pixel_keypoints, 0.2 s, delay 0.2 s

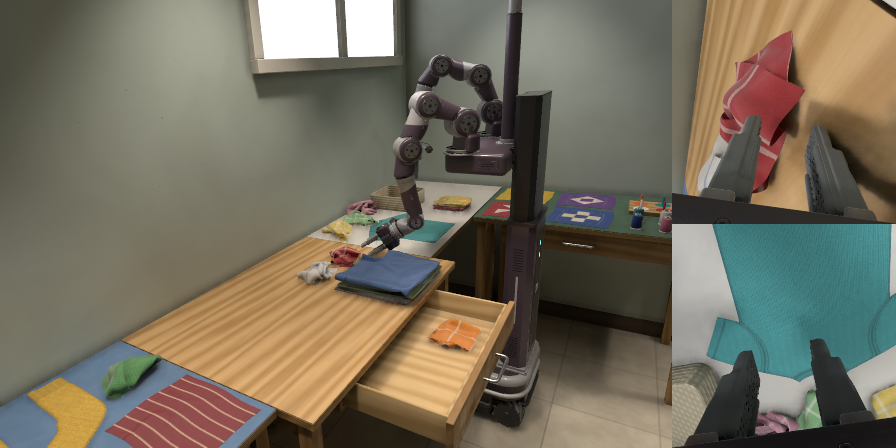R 348 -214 2027, 7 94 32, -54 31 -79, 41. L 126 99 1770, -79 52 32, 59 79 17, 36. Base. Camera 1485, -7 -94 -32

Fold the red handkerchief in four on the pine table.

R575389500 L557518503533545501526528499
